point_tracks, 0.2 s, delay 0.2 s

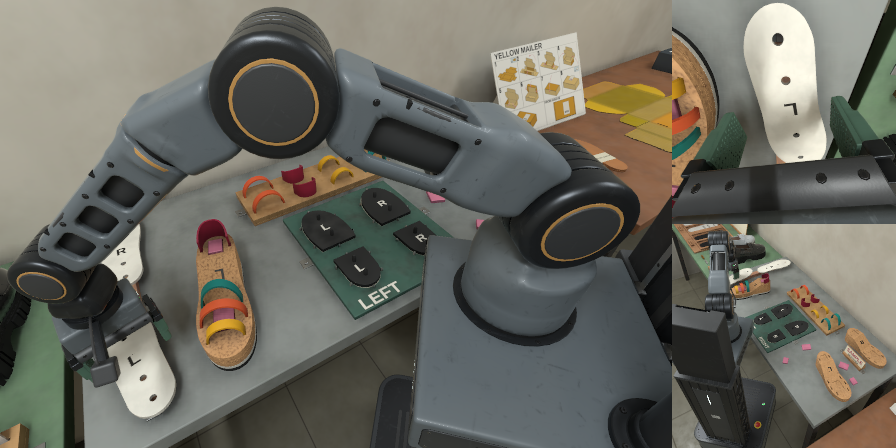R -310 186 542, 5 75 66, -74 47 -48, 91. Base. Camera 555, -5 -75 -66
0: (87.6, 297.8, 0.464)
1: (163.6, 324.9, 0.569)
2: (88.4, 371.7, 0.516)
base: (0.000, 0.000, 0.000)

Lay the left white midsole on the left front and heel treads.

0: (86.4, 301.9, 0.465)
1: (161.9, 328.4, 0.571)
2: (86.6, 375.3, 0.517)
